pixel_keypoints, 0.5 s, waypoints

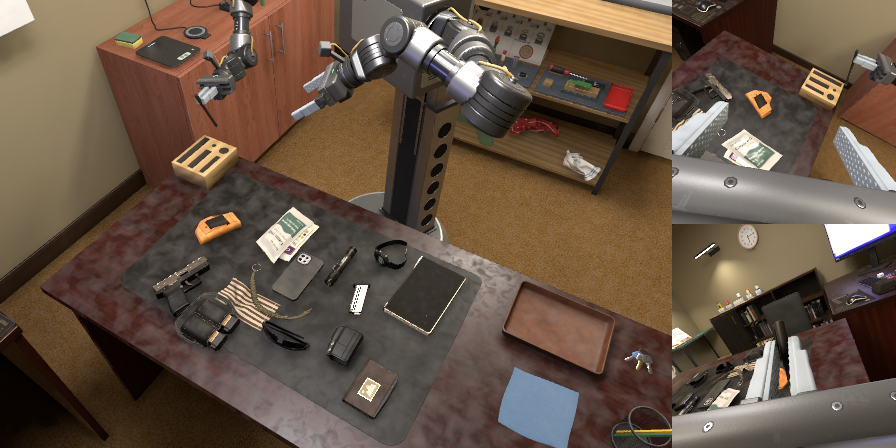R -405 -376 1563, -30 66 -69, -94 -8 34, 11. L -75 -290 1213, -78 32 54, 18 -71 68, 110. Base. Camera 1890, 1 -67 -74

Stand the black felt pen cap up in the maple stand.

R389310530374327522369325518 L507279500 B500500500
